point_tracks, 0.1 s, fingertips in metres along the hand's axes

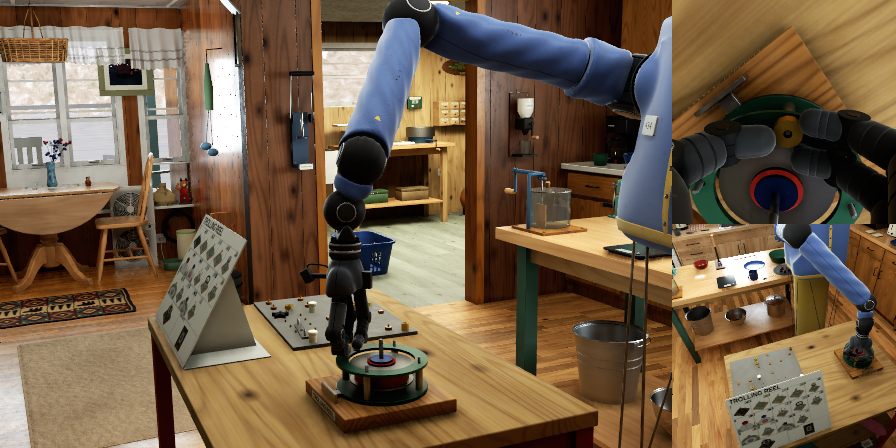R 20 237 1393, 2 99 12, 32 -12 94, 13, tips 0 -18 158, 15 20 161, -15 16 158. Base. Camera 1396, -3 -99 -17
0: (344.7, 286.9, 1.378)
1: (343.0, 352.8, 1.377)
2: (348.5, 347.7, 1.409)
3 thumb: (0.000, -0.018, 0.158)
4 index: (0.015, 0.020, 0.161)
5 middle: (-0.015, 0.016, 0.158)
base: (0.000, 0.000, 0.000)

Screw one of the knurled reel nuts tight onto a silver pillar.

0: (343.9, 286.9, 1.379)
1: (347.7, 352.8, 1.377)
2: (345.0, 348.0, 1.409)
3 thumb: (0.000, -0.017, 0.157)
4 index: (0.015, 0.020, 0.160)
5 middle: (-0.015, 0.016, 0.159)
